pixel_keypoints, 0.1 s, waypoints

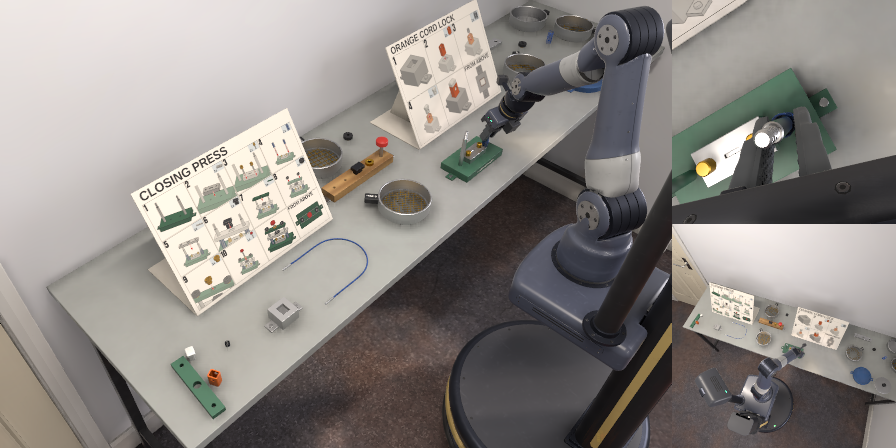R 423 -249 1658, -23 38 89, 85 -37 38, 19. Base. Camera 1060, 0 -71 -71

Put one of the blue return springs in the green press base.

R671329500644369499656361501 B500501500
